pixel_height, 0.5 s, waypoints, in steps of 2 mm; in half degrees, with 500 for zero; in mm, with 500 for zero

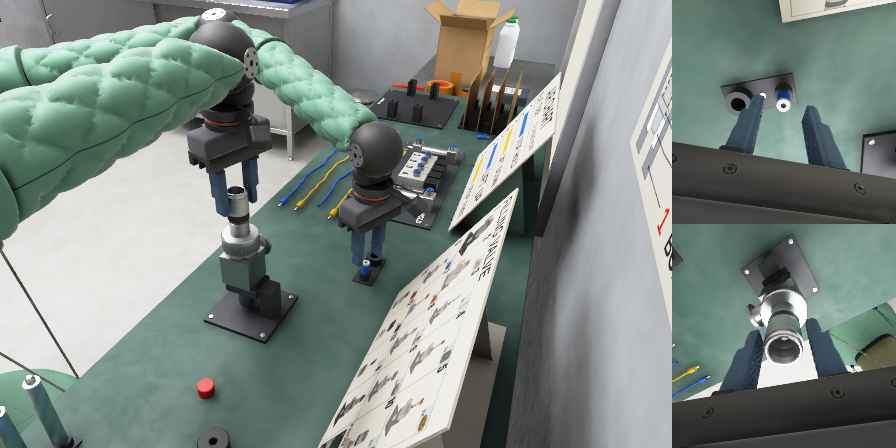R -138 377 620, 0 100 1, -65 0 -76, 43. L 73 534 704, 0 100 0, -73 0 -68, 39. Camera 1378, 2 56 83, 100 -3 0

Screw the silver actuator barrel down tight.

R236199501499377499500 L366252422500500500500
